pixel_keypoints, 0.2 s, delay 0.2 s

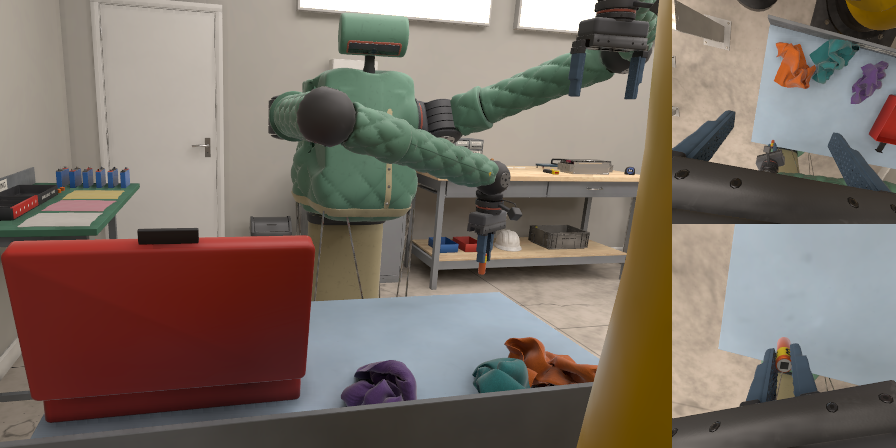R 386 86 1312, -4 97 23, -73 13 -67, 16. L 489 -243 919, -4 97 23, -97 1 -23, 110. Base. Camera 504, 4 -97 -22

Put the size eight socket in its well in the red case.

R623478454621547451616548460 L774198500734300500794305500 B500500500
